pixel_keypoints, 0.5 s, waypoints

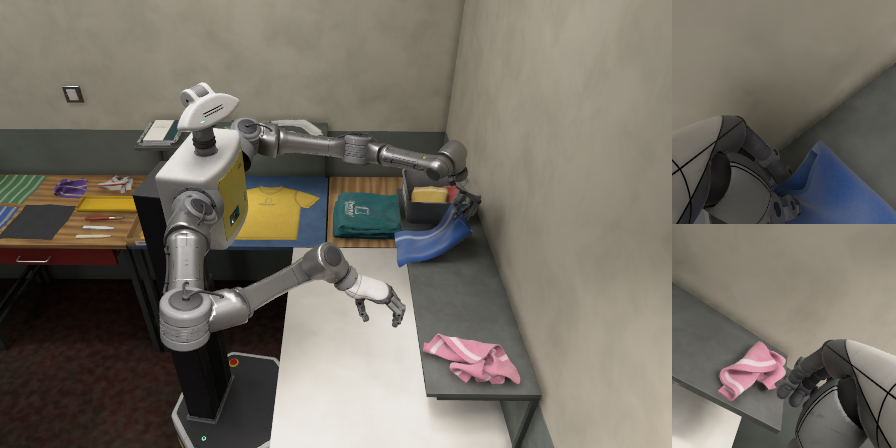R 114 236 1325, 17 80 57, 97 -5 -23, 59, tips 12 13 134, 24 88 136, 6 89 135, -11 89 131. L 415 -25 1736, -26 76 59, -97 -23 -12, 1, tips 17 -44 133, 24 -61 136, 5 -61 136, -11 -54 132. Base. Camera 1485, 0 -80 -61

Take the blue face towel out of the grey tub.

R537584500526635501559635499t499500500i500500500m500500500r500500500 L628444500615487501618488500t503471486i497519491m500511494r500500500 B500500500
